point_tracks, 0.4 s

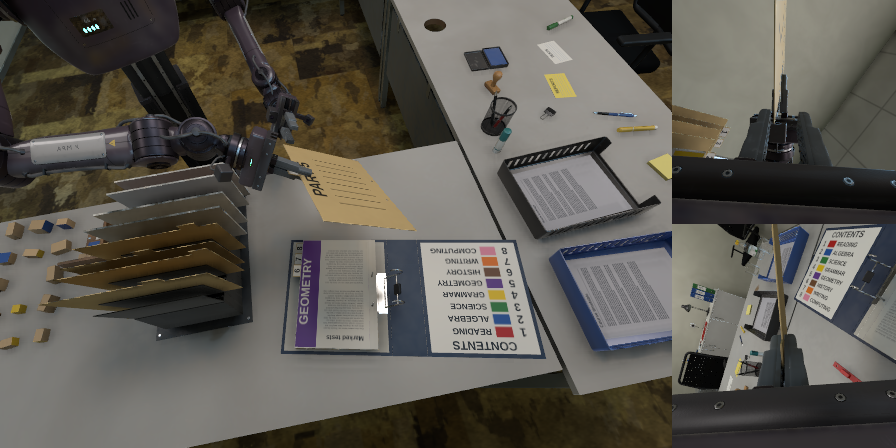R -63 -101 653, 93 27 25, -37 79 49, 1. L -110 -223 786, 30 64 -71, 33 -77 -55, 26. Base. Camera 1616, -5 -45 -89
0: (245.2, 154.1, 0.623)
1: (305.6, 168.9, 0.648)
2: (302.3, 177.8, 0.659)
10: (281.7, 113.1, 0.872)
11: (292.8, 123.4, 0.774)
12: (288.0, 140.5, 0.799)
base: (0.000, 0.000, 0.000)

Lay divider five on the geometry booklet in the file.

0: (251.3, 151.8, 0.638)
1: (310.3, 165.1, 0.662)
2: (307.5, 173.4, 0.673)
10: (281.7, 113.0, 0.872)
11: (292.7, 123.4, 0.774)
12: (288.0, 140.5, 0.799)
